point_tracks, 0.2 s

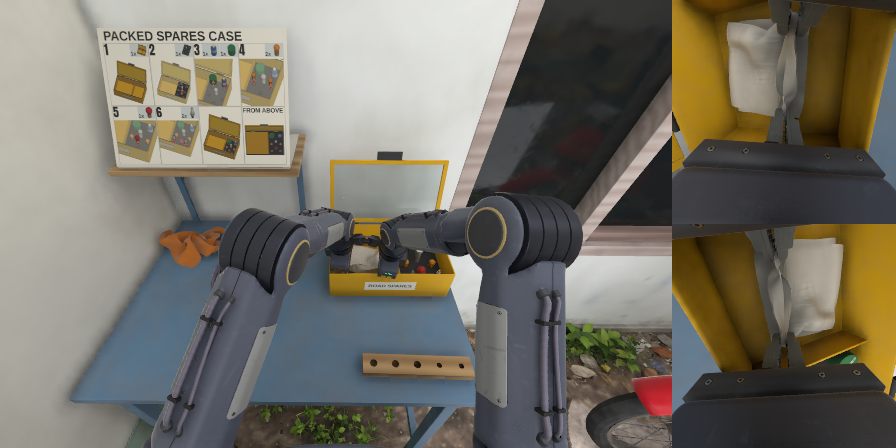R 137 131 831, -3 51 86, 16 -85 51, 8. L 30 120 846, 13 53 84, -16 85 -51, 3. Base. Head 0 41. Camera 696, 0 -75 -66
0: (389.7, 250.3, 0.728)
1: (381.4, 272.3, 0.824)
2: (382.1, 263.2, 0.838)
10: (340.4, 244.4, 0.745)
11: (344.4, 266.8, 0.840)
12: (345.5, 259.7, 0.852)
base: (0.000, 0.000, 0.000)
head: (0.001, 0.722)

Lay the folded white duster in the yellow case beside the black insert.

0: (389.3, 251.5, 0.725)
1: (381.2, 273.0, 0.822)
2: (381.9, 264.9, 0.835)
10: (340.1, 245.0, 0.744)
11: (344.1, 267.8, 0.838)
12: (345.5, 259.9, 0.851)
